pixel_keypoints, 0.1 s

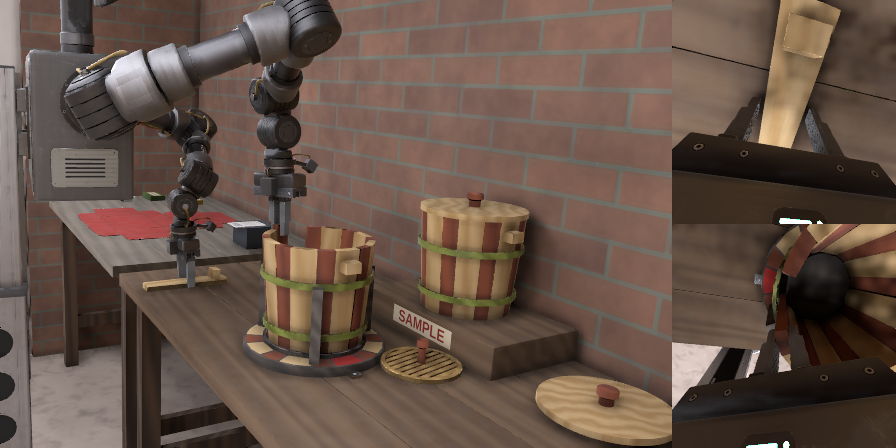R -120 11 1398, 0 99 16, 81 9 -58, 14. L -403 148 1756, 0 97 23, 52 20 -83, 62. Base. Camera 1311, 6 -98 -20

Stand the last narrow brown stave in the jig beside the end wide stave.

R443429501440511498447514504 L347518500
